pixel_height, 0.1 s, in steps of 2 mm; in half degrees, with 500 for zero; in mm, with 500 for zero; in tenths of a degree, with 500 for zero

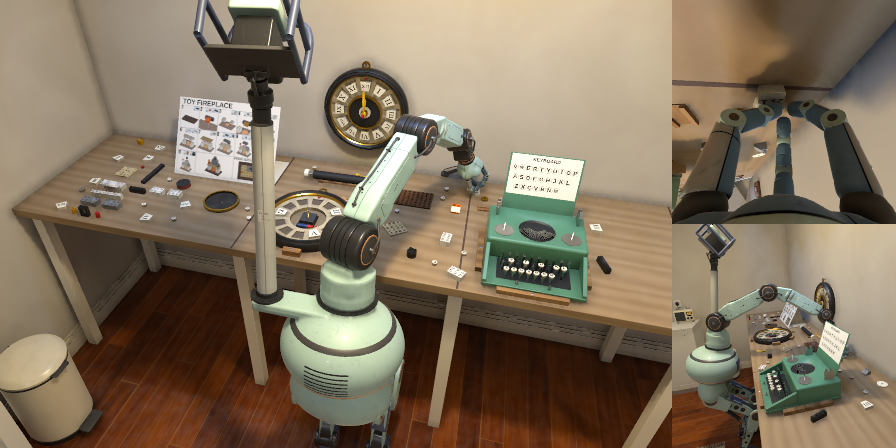R 505 1048 1618, 42 87 24, 42 -42 80, 9, tips 0 -11 146, 11 7 147, -11 6 146. Base. Camera 1858, -1 60 80, 100 2 0

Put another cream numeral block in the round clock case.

R470186403500500501507t500490504i500500500m500500500 B500500500
